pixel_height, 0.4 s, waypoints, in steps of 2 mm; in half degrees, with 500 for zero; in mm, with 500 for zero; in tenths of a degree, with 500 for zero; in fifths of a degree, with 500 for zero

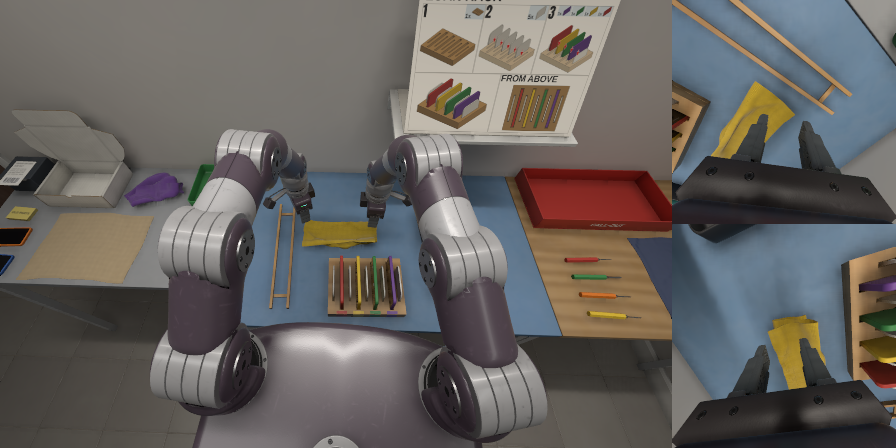R 116 779 526, 0 100 7, -8 7 -99, 44. L -106 770 537, 2 100 6, -42 -5 91, 44. Base. Head 5 57. Camera 1678, 0 84 54, 100 0 0

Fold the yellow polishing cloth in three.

R369216450499500500500 L306211451498552504500 B500500500 E501500
